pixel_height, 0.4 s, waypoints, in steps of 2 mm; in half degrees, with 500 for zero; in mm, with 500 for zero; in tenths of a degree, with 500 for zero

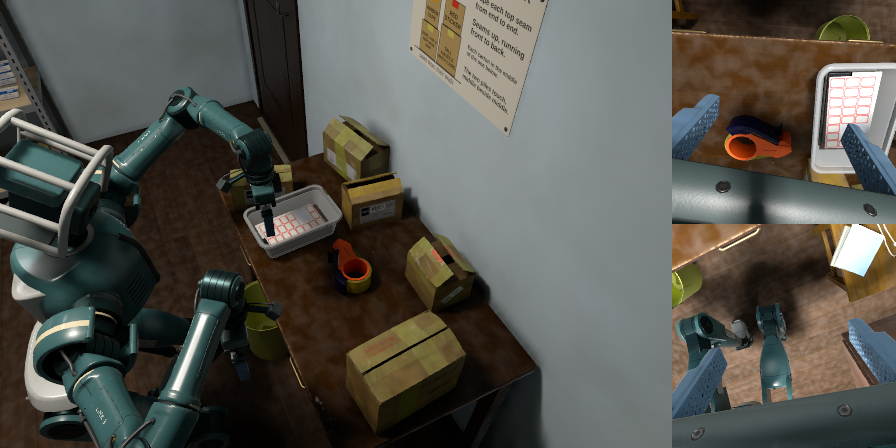R -211 916 513, 0 100 0, 25 0 -97, 110. L -185 868 849, 0 100 0, -25 0 97, 110. Base. Camera 1895, -1 73 68, 100 2 0

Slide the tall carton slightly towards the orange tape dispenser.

R240347489 L265213514 B595439542
